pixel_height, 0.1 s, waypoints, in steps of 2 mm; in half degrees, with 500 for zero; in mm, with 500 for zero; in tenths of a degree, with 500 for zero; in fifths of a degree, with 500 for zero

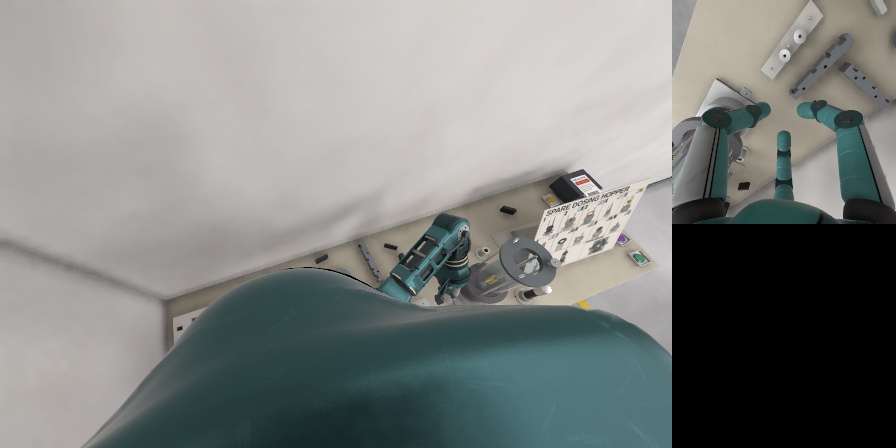R 301 763 214, 0 100 3, -49 -2 87, 37, tips 0 -27 153, 23 13 152, -24 14 152. Base. Head -20 62. Camera 1700, 0 88 47, 100 0 0

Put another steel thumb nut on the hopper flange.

R425289444499519501499i500500500m501499500 B500500500
